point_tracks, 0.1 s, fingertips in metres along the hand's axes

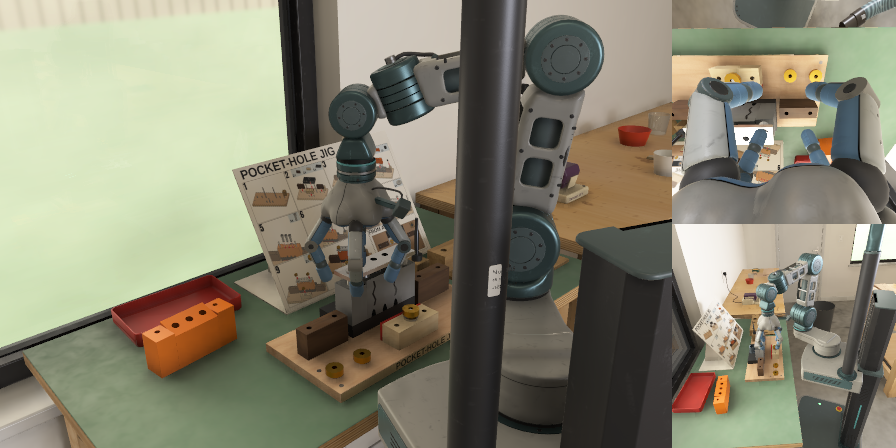R 36 77 1028, 3 93 37, -100 0 8, 82, tips 0 -50 158, 50 0 157, 0 51 158, -50 0 158. Base. Camera 609, -4 -93 -37
0: (356.0, 200.7, 0.983)
1: (389.1, 271.2, 1.023)
2: (325.7, 270.7, 1.032)
3 thumb: (0.000, -0.050, 0.158)
4 index: (0.050, 0.000, 0.157)
5 middle: (0.000, 0.051, 0.158)
6 ring: (-0.050, 0.000, 0.158)
base: (0.000, 0.000, 0.000)

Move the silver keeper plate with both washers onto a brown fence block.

0: (363.8, 185.6, 1.031)
1: (395.7, 253.3, 1.072)
2: (335.0, 253.3, 1.081)
6 ring: (-0.051, 0.000, 0.157)
